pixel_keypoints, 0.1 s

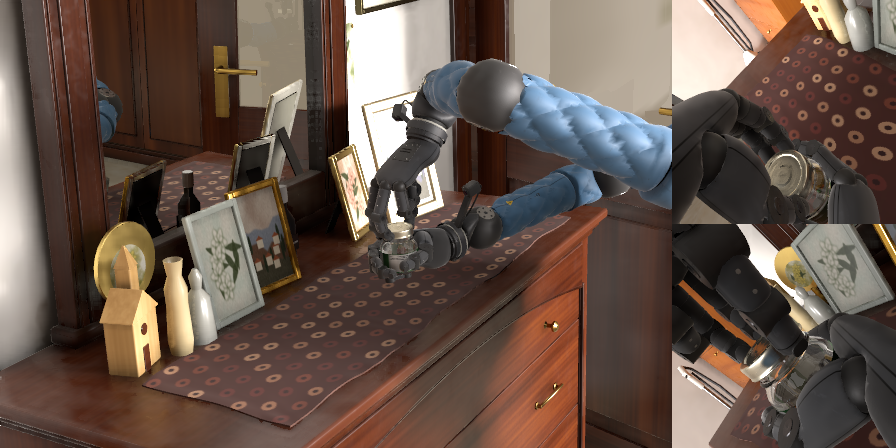R 91 67 1730, -26 40 -88, -96 -1 28, 15, tips 20 31 120, 26 72 124, 6 52 119, -14 43 57. L 96 2 1753, 8 94 32, 69 -28 66, 41, tips 16 -21 123, 26 -77 125, 6 -78 124, -14 -42 56. Camera 688, -5 -95 -30

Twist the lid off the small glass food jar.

R573516500563562502550562499t506542477i499489499m500488495r500500500 L555391500570495497551507503t508448474i497531491m500529490r500500500
